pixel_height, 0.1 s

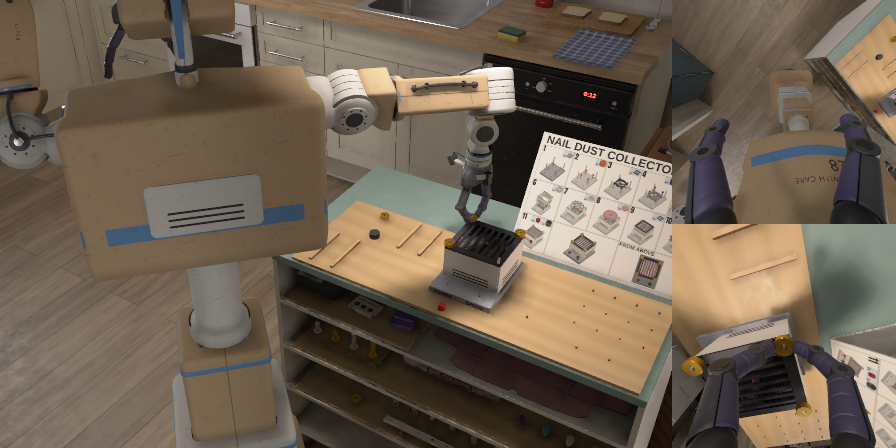R 312 1021 1527, 0 100 -1, 78 1 63, 17, tips 0 -17 145, 0 17 146. L -392 589 1430, 0 100 0, 98 0 22, 126, tips 0 75 146, 0 -74 147. Base. Camera 1148, -1 56 83, 100 2 0

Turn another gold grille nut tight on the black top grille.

R472213128500543500485t500514494i500480491 B500500500
